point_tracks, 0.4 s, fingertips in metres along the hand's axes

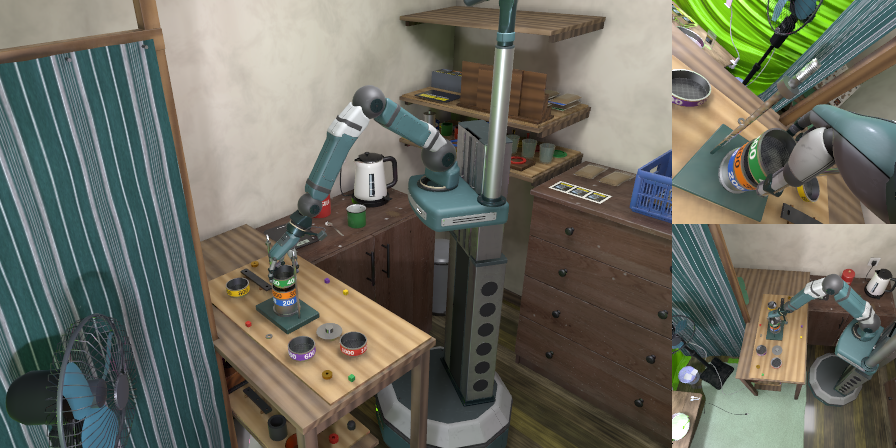R -166 158 1773, 1 85 52, -85 29 -45, 51, tips 14 1 126, 15 89 126, 6 45 63. Base. Camera 1116, -5 -88 -46
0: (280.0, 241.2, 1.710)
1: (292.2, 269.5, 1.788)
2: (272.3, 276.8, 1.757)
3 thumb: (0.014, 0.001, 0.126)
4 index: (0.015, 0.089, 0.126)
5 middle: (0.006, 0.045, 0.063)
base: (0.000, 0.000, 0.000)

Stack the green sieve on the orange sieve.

0: (280.2, 244.1, 1.715)
1: (290.1, 273.1, 1.790)
2: (274.6, 278.8, 1.765)
3 thumb: (0.015, 0.025, 0.126)
4 index: (0.017, 0.064, 0.125)
